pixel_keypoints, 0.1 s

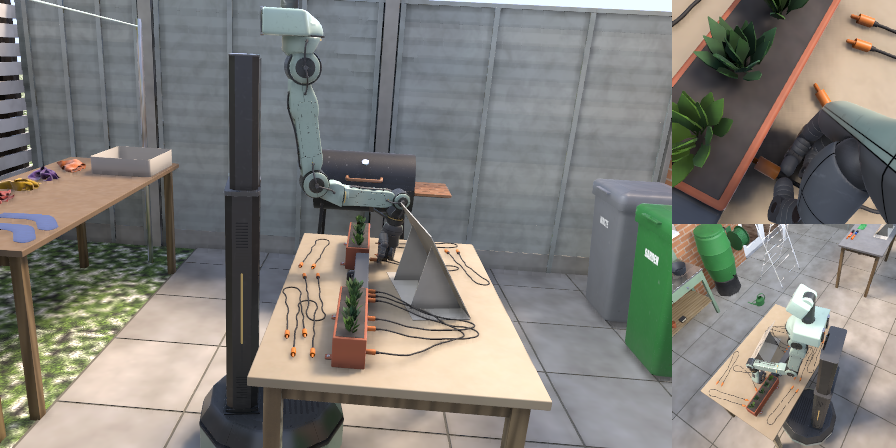R 170 152 2175, -26 91 -32, 3 34 94, 0, tips 22 43 129, 25 66 131, 8 52 89, -13 49 80. Base. Camera 803, 5 -95 -30

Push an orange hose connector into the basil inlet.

R549514500t503518490i504483489m500500496r500500496 B500500500
